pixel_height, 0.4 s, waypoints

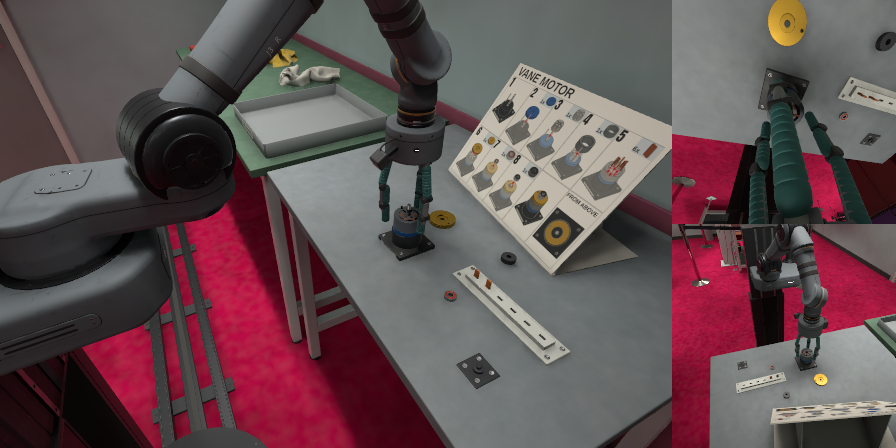R 123 462 635, 0 100 0, 100 0 -9, 72. Base. Camera 535, -3 60 80, 100 5 0

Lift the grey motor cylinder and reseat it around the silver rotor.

R407215073500500500475 B500501500
